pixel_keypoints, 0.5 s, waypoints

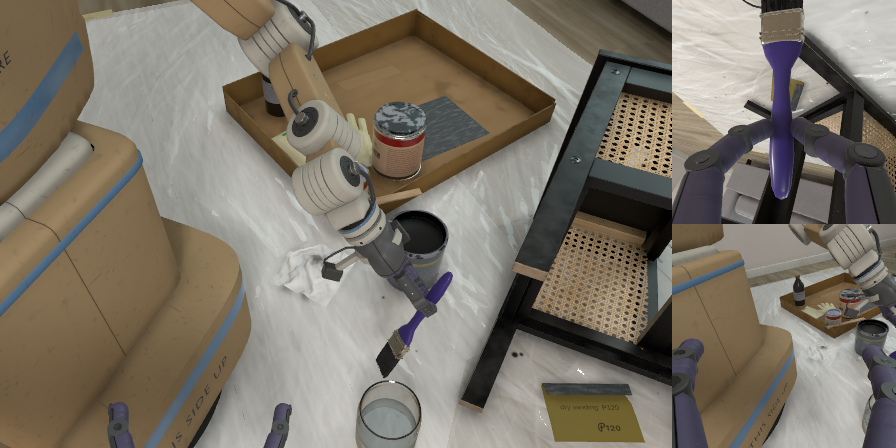R -122 178 515, -11 -60 79, 98 7 19, 126, tips 0 -74 146, 0 74 147. L 126 105 791, 58 66 47, -13 -50 86, 11, tips 0 13 146, 0 -15 146. Camera 942, 0 -66 -75

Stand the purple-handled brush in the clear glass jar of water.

R355915500284787500446787500 L554593438606667429607684442t500484493i500523489
